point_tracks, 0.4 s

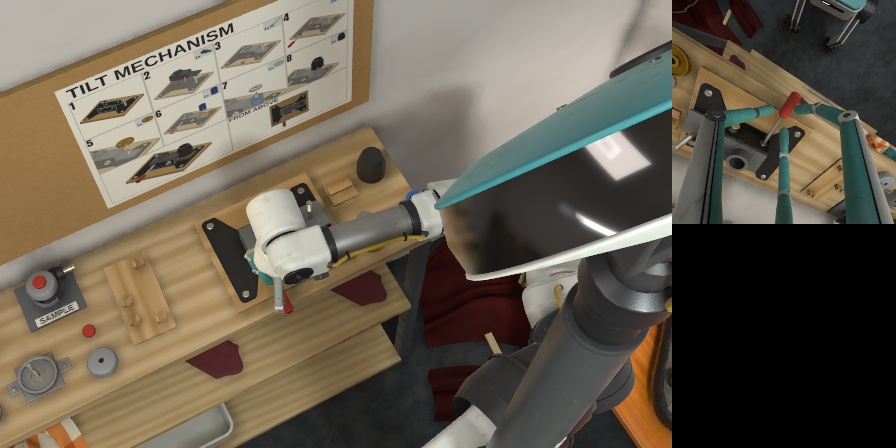R -99 115 1681, -3 42 91, -87 44 -23, 36, tips 0 -24 200, 21 12 200, -21 13 199. Base. Camera 1610, 0 -46 -89
0: (278.4, 261.0, 1.572)
1: (294.0, 279.5, 1.688)
2: (266.5, 293.6, 1.675)
3: (0.000, -0.024, 0.200)
4: (0.021, 0.012, 0.200)
5: (-0.021, 0.013, 0.199)
base: (0.000, 0.000, 0.000)

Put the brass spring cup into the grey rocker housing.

0: (324.6, 226.3, 1.595)
1: (343.5, 244.0, 1.712)
2: (305.5, 266.0, 1.692)
3: (0.000, -0.038, 0.200)
4: (0.032, 0.018, 0.200)
5: (-0.033, 0.019, 0.199)
